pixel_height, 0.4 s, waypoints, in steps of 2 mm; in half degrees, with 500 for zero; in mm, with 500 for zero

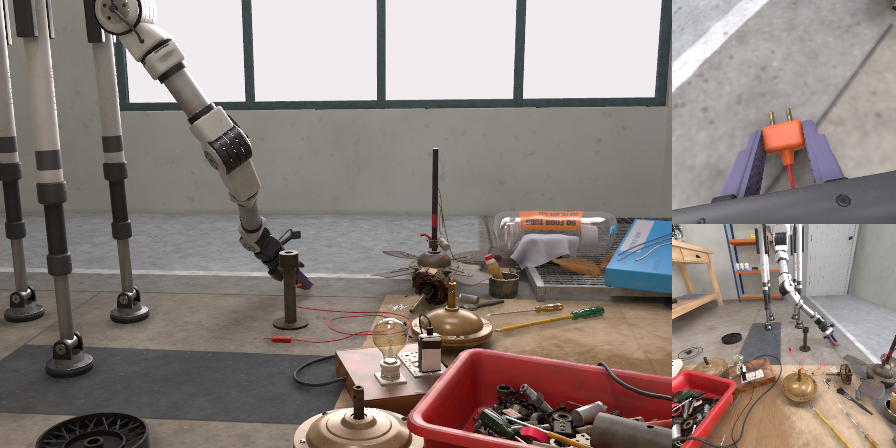R -102 591 1999, 53 71 47, 67 0 -75, 35. Camera 627, 0 21 98, 100 2 0

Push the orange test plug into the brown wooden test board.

R315256062522536519490
